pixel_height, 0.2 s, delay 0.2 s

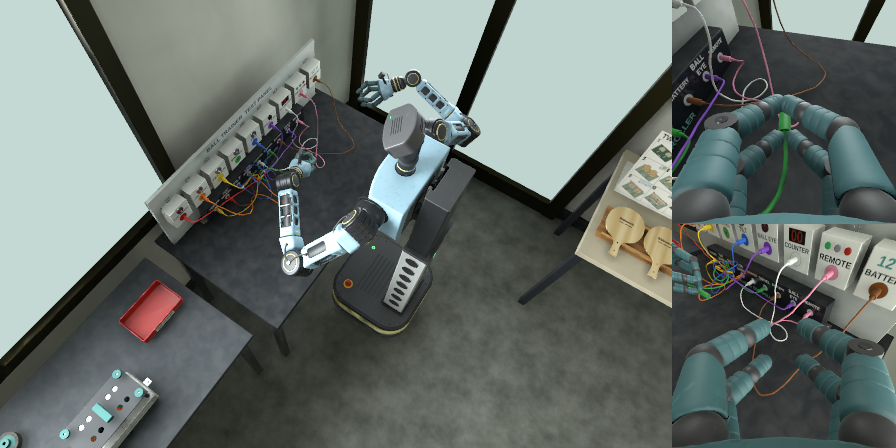R 145 1477 1338, -91 41 -12, -13 0 99, 21, tips 19 -19 131, 19 19 131, -19 19 131, -19 -20 131. L -70 1564 1088, 31 49 81, 93 0 -36, 0, tips 19 3 130, 19 -6 131, -19 -7 131, -19 9 132. Base. Camera 1731, 2 89 45, 100 -3 0

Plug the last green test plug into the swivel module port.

R361097254500500500500m500500500r500499500 L298156209494458501500t500480488i500533477m500531478r500466477 B500500500
